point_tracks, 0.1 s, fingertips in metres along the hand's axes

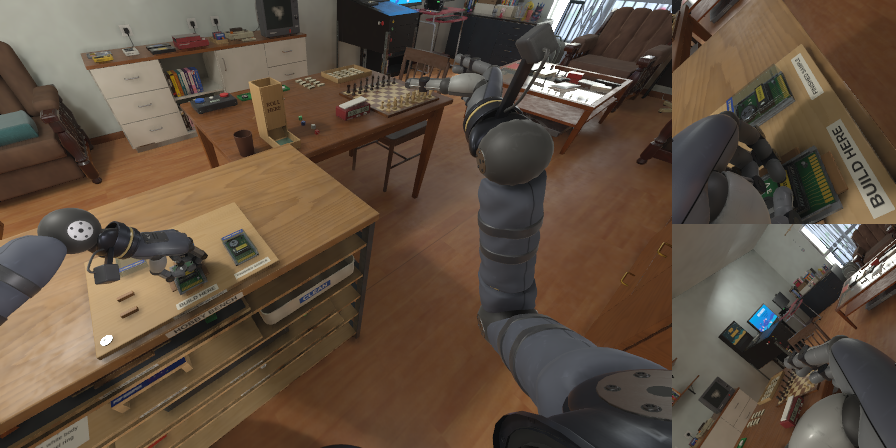R 169 -249 455, -59 -55 59, 80 -49 35, 96, tips 15 -12 123, 21 106 124, 4 106 125, -13 107 122, -28 104 102. L -328 111 611, 1 72 70, -76 45 -46, 0, tips 18 -37 103, 19 -57 104, 7 -43 67, -10 -40 60, -21 -40 54. Base. Camera 529, 0 -72 -70
0: (506.8, 91.9, 0.384)
1: (412.5, 82.8, 0.434)
2: (459.7, 62.1, 0.475)
3 thumb: (0.015, -0.012, 0.123)
4 index: (0.021, 0.106, 0.124)
5 middle: (0.004, 0.106, 0.125)
6 ring: (-0.013, 0.107, 0.122)
7 little: (-0.028, 0.104, 0.102)
10: (163.5, 236.0, 0.528)
11: (182.7, 275.3, 0.607)
12: (191.8, 270.5, 0.616)
13 thumb: (0.018, -0.037, 0.103)
14 index: (0.019, -0.057, 0.104)
15 middle: (0.007, -0.043, 0.067)
16 ring: (-0.010, -0.040, 0.060)
17 little: (-0.021, -0.040, 0.054)
base: (0.000, 0.000, 0.000)

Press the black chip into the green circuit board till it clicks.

0: (506.7, 91.8, 0.385)
1: (412.4, 82.7, 0.435)
2: (459.6, 62.0, 0.475)
10: (163.1, 235.8, 0.527)
11: (181.1, 275.8, 0.605)
12: (192.5, 269.8, 0.617)
13 thumb: (0.018, -0.033, 0.105)
14 index: (0.019, -0.062, 0.107)
15 middle: (0.007, -0.044, 0.066)
16 ring: (-0.010, -0.041, 0.059)
17 little: (-0.021, -0.041, 0.053)
